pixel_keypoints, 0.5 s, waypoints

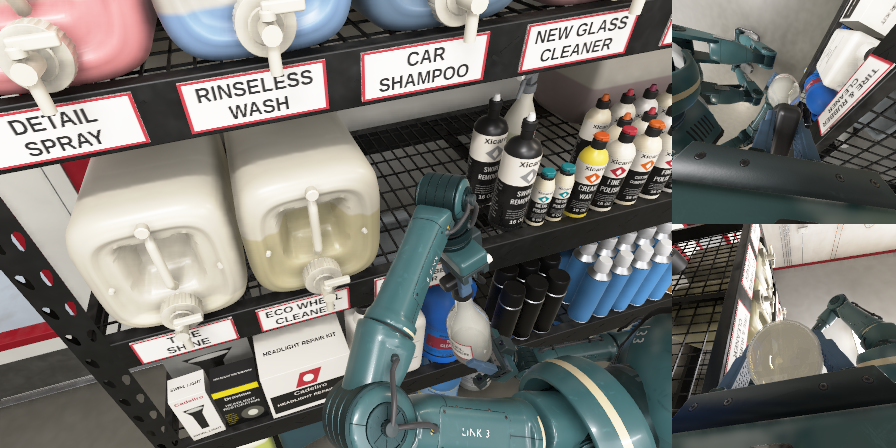R 271 252 872, -80 -36 -49, 15 66 -73, 77. L 210 101 714, 30 67 68, -42 -54 73, 24. Camera 1552, -7 -76 -65

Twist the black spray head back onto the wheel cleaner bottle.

R662694500620651495636705504 L614528520618589505625600529
